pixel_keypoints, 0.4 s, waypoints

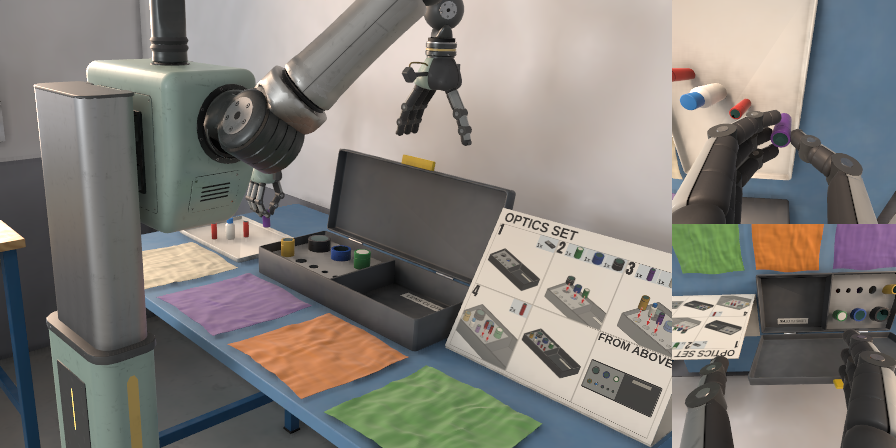R 199 -184 1389, -2 95 30, -69 -23 69, 126, tips 0 -75 145, 23 74 147, 0 74 147, -23 74 147. L -200 -40 2008, -3 95 30, 76 -18 63, 17, tips 0 15 144, 23 -12 145, 0 -20 147, -23 -12 145. Base. Camera 647, 2 -95 -30

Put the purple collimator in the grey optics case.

R602270500627369500570354500 L432387483436449481429450485t500495498i500500500m500509497r500500500 B500500500
